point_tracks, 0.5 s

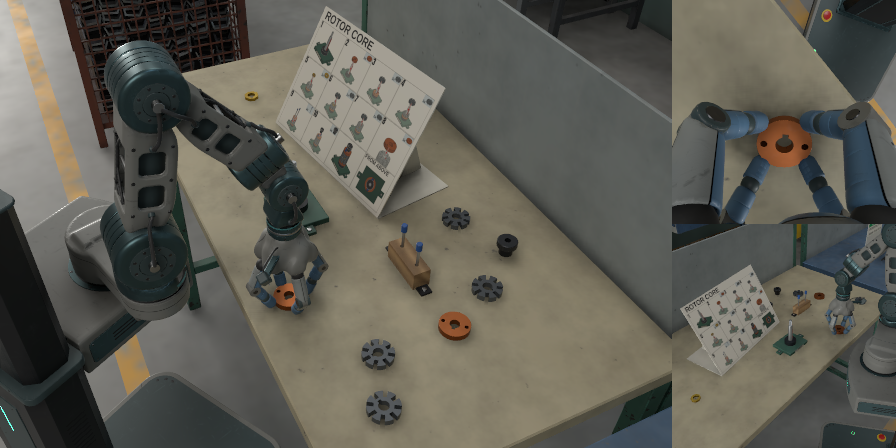R -87 128 1357, 0 74 67, -44 -60 66, 53, tips 0 -35 157, 36 0 157, 0 37 157, -36 0 157. Base. Camera 1024, 0 -74 -67
0: (284.8, 245.4, 1.276)
1: (295.9, 305.5, 1.333)
2: (280.1, 279.3, 1.381)
3: (0.000, -0.035, 0.157)
4: (0.036, 0.000, 0.157)
5: (0.000, 0.037, 0.157)
6: (-0.036, 0.000, 0.157)
base: (0.000, 0.000, 0.000)

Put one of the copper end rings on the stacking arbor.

0: (284.3, 225.8, 1.263)
1: (294.3, 284.0, 1.326)
2: (280.7, 264.9, 1.362)
3: (0.000, -0.005, 0.142)
4: (-0.008, 0.000, 0.131)
5: (0.000, -0.009, 0.130)
6: (0.009, 0.000, 0.131)
